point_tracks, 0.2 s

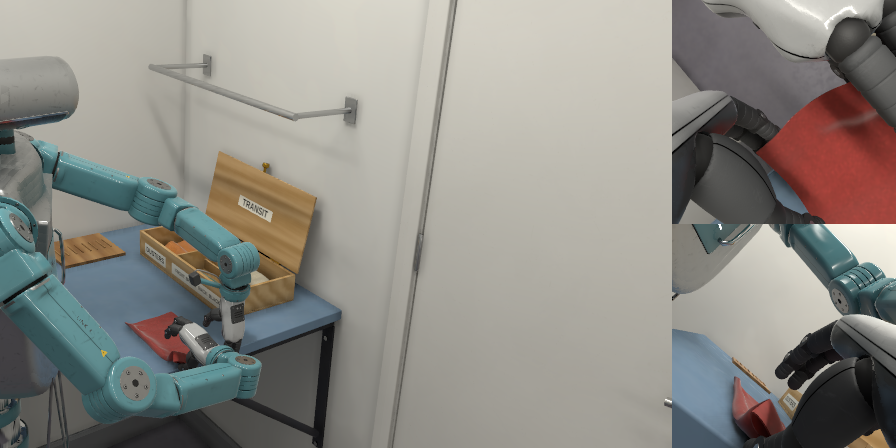R -343 272 1540, -57 35 74, -37 -92 15, 59, tips 15 9 124, 21 83 125, 4 83 125. L -274 257 1604, -53 44 72, -42 -88 23, 61, tips 15 -8 125, 21 -85 126, 4 -83 126. Base. Camera 1675, 9 -93 -36
0: (199.7, 336.1, 1.451)
1: (182.0, 366.3, 1.534)
2: (169.7, 331.9, 1.546)
3: (0.015, 0.009, 0.124)
4: (0.021, 0.083, 0.125)
5: (0.004, 0.083, 0.125)
10: (235.9, 318.9, 1.518)
11: (206.0, 321.1, 1.614)
12: (219.8, 354.0, 1.595)
13: (0.015, -0.008, 0.125)
14: (0.021, -0.085, 0.126)
15: (0.004, -0.083, 0.126)
base: (0.000, 0.000, 0.000)

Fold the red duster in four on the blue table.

0: (200.3, 337.4, 1.451)
1: (181.9, 365.9, 1.535)
2: (170.9, 334.8, 1.546)
3: (0.015, 0.013, 0.124)
4: (0.021, 0.078, 0.125)
5: (0.004, 0.078, 0.125)
10: (236.0, 319.9, 1.517)
11: (206.6, 323.5, 1.612)
12: (219.3, 353.6, 1.595)
13: (0.015, -0.012, 0.125)
14: (0.021, -0.082, 0.126)
15: (0.004, -0.077, 0.126)
